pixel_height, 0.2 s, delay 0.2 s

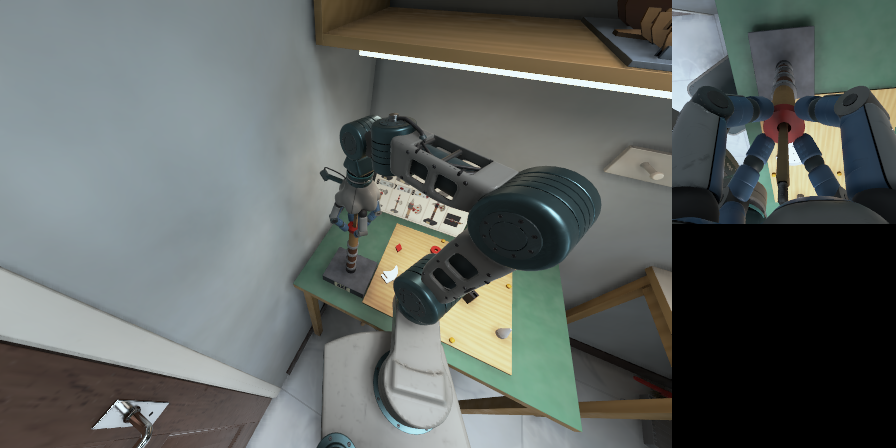R 53 485 404, 0 100 0, 98 0 22, 35, tips 0 -26 157, 27 0 157, 0 27 157, -27 0 157. Base. Camera 772, 0 77 64, 100 0 0

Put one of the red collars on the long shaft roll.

R354225283500500500507t500495500i504500500m500505500r496500500 B500500500
